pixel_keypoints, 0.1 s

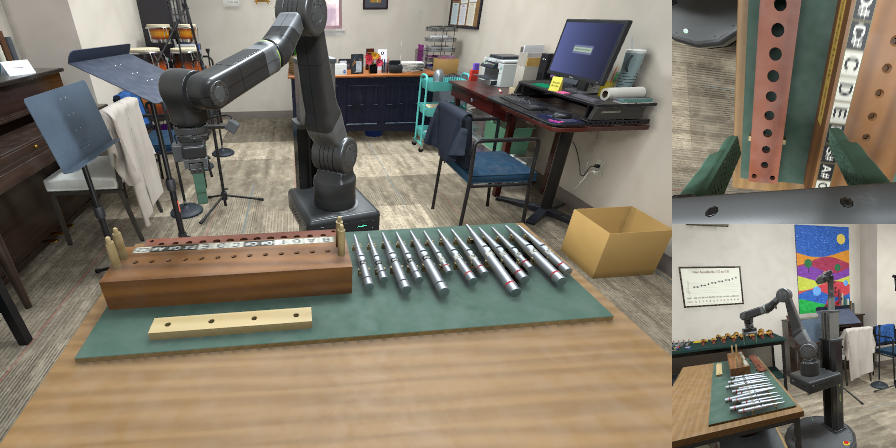R -308 -77 880, 0 88 48, 30 46 -83, 82. Base. Camera 541, 0 -88 -48

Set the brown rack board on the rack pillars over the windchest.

R367369518378432518373458516 B500500500
